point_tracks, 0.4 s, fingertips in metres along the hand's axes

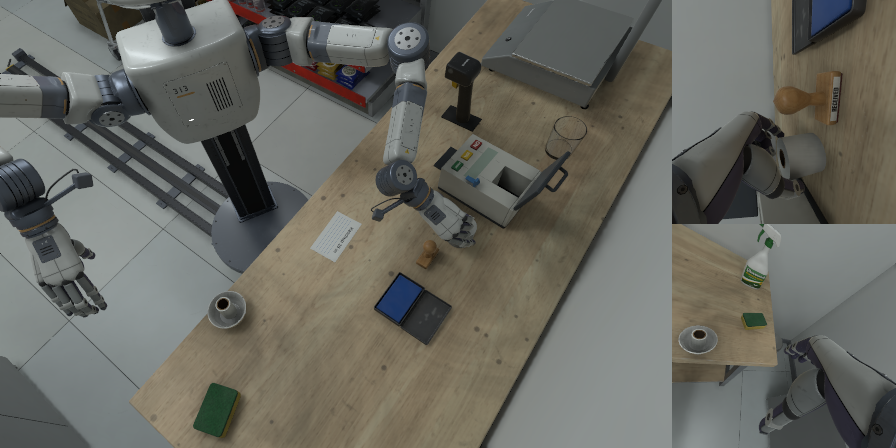R -466 107 861, 8 49 87, 40 78 -48, 96, tips 15 -12 123, 21 106 124, 4 106 125, -13 107 122, -28 104 102. L 300 8 1072, 70 8 71, -39 -78 48, 48, tips 15 -4 125, 15 -91 126, 6 -43 74, -10 -40 66, -21 -39 59. Base. Camera 1008, -8 -49 -87
0: (54.5, 251.5, 0.757)
1: (89.0, 254.2, 0.889)
2: (97.4, 305.0, 0.834)
3 thumb: (0.015, -0.012, 0.123)
4 index: (0.021, 0.106, 0.124)
5 middle: (0.004, 0.106, 0.125)
6 ring: (-0.013, 0.107, 0.122)
7 little: (-0.028, 0.104, 0.102)
10: (432.7, 222.2, 0.987)
11: (452.8, 215.5, 1.088)
12: (467.7, 237.8, 1.055)
13 thumb: (0.015, -0.004, 0.125)
14 index: (0.015, -0.091, 0.126)
15 middle: (0.006, -0.043, 0.074)
16 ring: (-0.010, -0.040, 0.066)
17 little: (-0.021, -0.039, 0.059)
base: (0.000, 0.000, 0.000)

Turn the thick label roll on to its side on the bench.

0: (54.4, 251.5, 0.757)
1: (88.9, 254.2, 0.889)
2: (97.2, 305.0, 0.834)
10: (432.4, 223.0, 0.990)
11: (453.1, 217.2, 1.090)
12: (466.7, 237.5, 1.060)
13 thumb: (0.015, -0.010, 0.125)
14 index: (0.015, -0.085, 0.126)
15 middle: (0.006, -0.043, 0.075)
17 little: (-0.021, -0.039, 0.060)
